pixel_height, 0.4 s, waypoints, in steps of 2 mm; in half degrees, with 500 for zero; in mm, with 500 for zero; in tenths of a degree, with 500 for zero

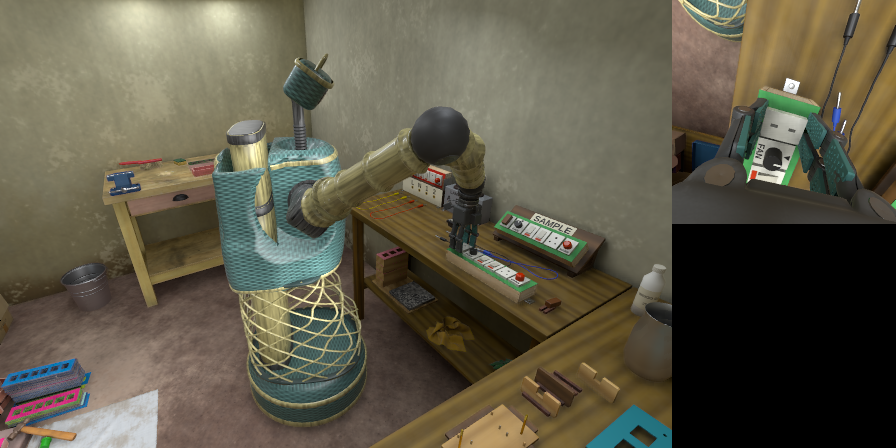R 421 635 1096, 0 100 0, 88 0 48, 51. Base. Camera 1444, -2 44 90, 100 4 0

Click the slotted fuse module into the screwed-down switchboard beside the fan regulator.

R462244401500500500487 B500500500
